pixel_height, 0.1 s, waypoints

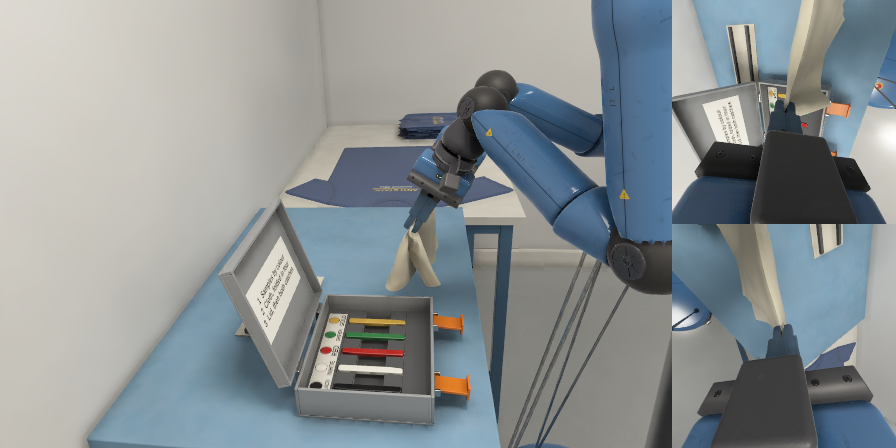R 174 376 981, -44 88 18, -81 -48 33, 2. L 111 375 829, -44 88 18, 81 48 -34, 4. Base. Camera 579, -3 41 91, 100 7 0

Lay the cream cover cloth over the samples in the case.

R434189203499500500498 L414221204500499500496 B462524537
